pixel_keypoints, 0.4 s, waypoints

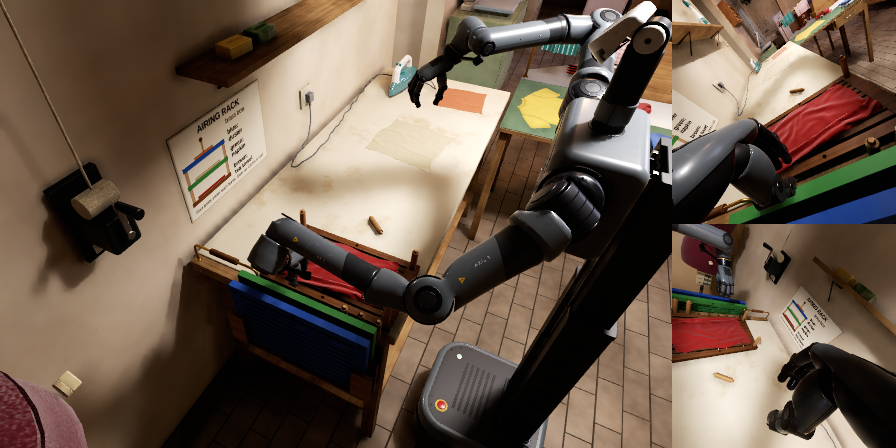R 279 -377 1305, -1 72 69, -99 8 -9, 40, tips 17 19 124, 26 75 125, 6 75 125, -15 75 121. L -103 144 1128, 0 72 69, -28 66 -70, 18, tips 17 -31 122, 25 -65 124, 6 -67 124, -15 -69 121. Base. Camera 1885, 0 -72 -69

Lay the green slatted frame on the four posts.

R596259500600315500579317500t500500500i500500500r500500500 L464552507463607504472587507t500506501i500497501m500499501r500500500 B500500500
